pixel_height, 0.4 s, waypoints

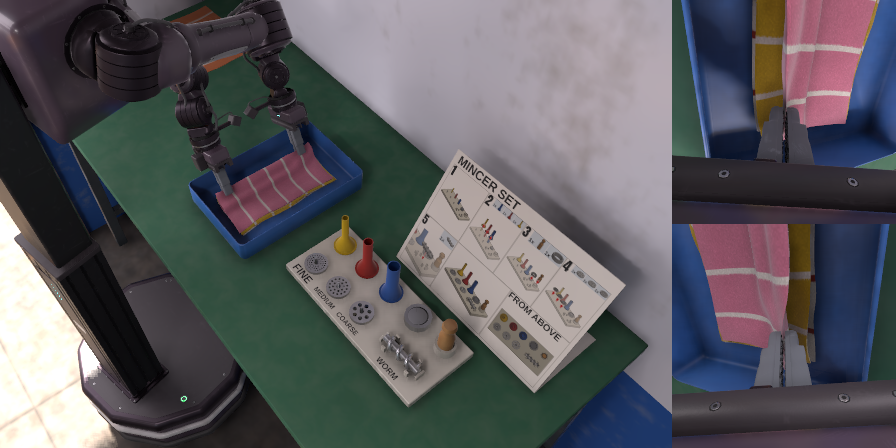R -106 1221 1150, 26 90 -34, -55 43 72, 2. L -278 1221 1020, 26 91 -33, 55 -42 -72, 2. Base. Camera 1267, -1 80 60, 100 1 0

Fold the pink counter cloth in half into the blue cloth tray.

R297148040500500500498 L225188040500500500498 B500500500
